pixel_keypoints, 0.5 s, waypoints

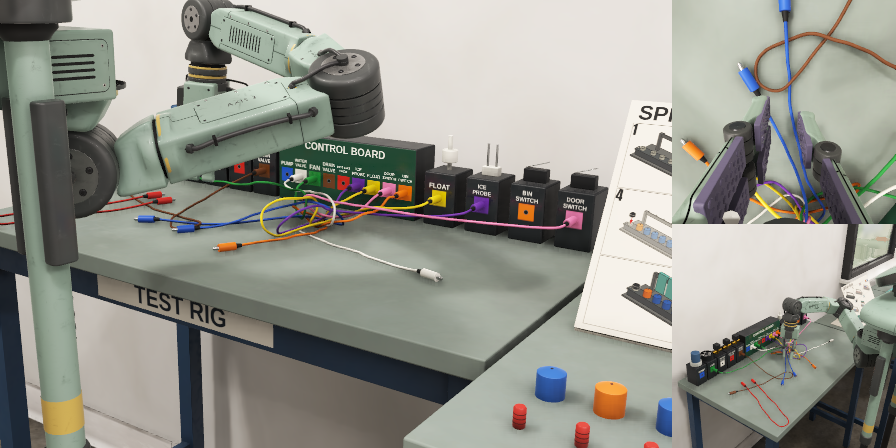R -223 -95 1442, -8 96 28, 19 -26 95, 22. Base. Camera 394, 1 -96 -26

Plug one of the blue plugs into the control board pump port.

R349342482348454480344445479 B500500500
